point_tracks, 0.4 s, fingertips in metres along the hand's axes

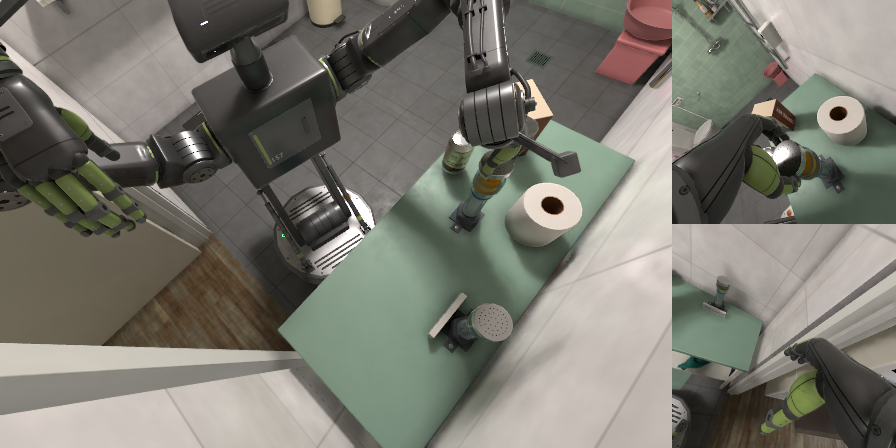R -276 -52 386, 14 39 91, 52 75 -40, 96, tips 15 -12 123, 21 106 124, 4 106 125, -13 107 122, -28 104 102. L 304 -115 561, 13 40 91, -74 65 -18, 53, tips 15 -12 124, 24 -80 125, 6 -80 125, -10 -43 56, -22 -41 51. Camera 743, -14 -39 -91
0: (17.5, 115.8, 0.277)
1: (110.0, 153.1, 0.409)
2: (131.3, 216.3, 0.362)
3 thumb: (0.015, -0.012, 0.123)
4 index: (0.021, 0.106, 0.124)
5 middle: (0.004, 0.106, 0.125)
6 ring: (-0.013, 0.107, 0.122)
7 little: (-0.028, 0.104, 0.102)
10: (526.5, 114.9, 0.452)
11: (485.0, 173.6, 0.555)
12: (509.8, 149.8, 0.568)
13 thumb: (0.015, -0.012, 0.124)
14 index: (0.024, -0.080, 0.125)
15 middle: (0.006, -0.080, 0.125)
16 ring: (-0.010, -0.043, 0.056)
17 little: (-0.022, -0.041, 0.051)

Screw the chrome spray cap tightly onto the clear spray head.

0: (17.5, 115.5, 0.277)
1: (110.0, 152.9, 0.409)
2: (131.2, 216.1, 0.362)
10: (523.7, 122.9, 0.465)
11: (486.2, 176.2, 0.569)
12: (505.5, 157.7, 0.580)
13 thumb: (0.016, -0.033, 0.121)
14 index: (0.023, -0.070, 0.124)
15 middle: (0.006, -0.071, 0.123)
17 little: (-0.021, -0.041, 0.051)
